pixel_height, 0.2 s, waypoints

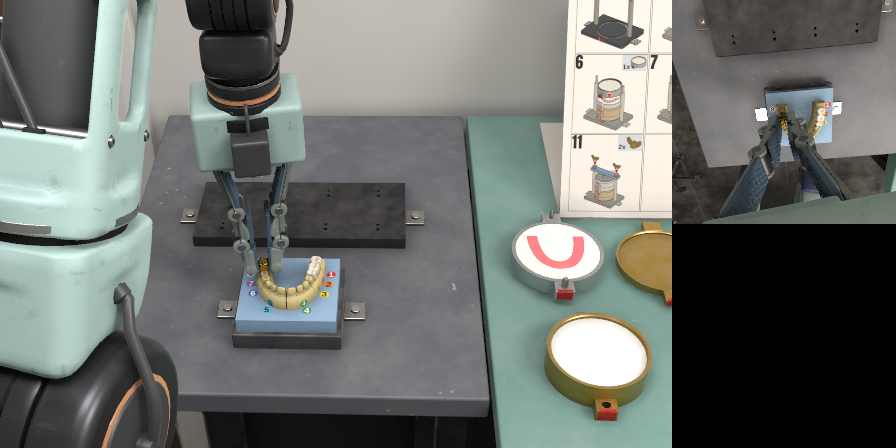R -90 623 696, 1 100 -1, 99 -1 13, 10. Base. Camera 701, -2 65 76, 100 3 0

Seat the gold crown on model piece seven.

R261254072500501500498 B501500500
